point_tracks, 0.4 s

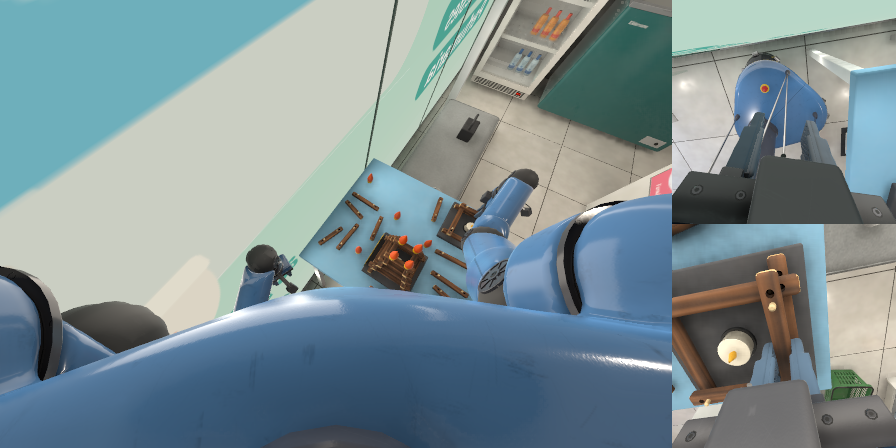R 578 -41 898, 0 42 91, 56 -75 35, 17. L -186 181 770, 0 41 91, 80 -54 25, 42. Base. Camera 860, 0 -42 -91
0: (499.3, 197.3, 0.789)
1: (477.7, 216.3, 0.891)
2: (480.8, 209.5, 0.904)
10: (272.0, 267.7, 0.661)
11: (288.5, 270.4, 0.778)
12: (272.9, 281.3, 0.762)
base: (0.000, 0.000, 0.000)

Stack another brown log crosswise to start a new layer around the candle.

0: (498.9, 197.6, 0.791)
1: (476.7, 218.0, 0.891)
2: (481.1, 208.3, 0.909)
10: (272.1, 267.6, 0.661)
11: (288.6, 270.4, 0.778)
12: (273.0, 281.2, 0.762)
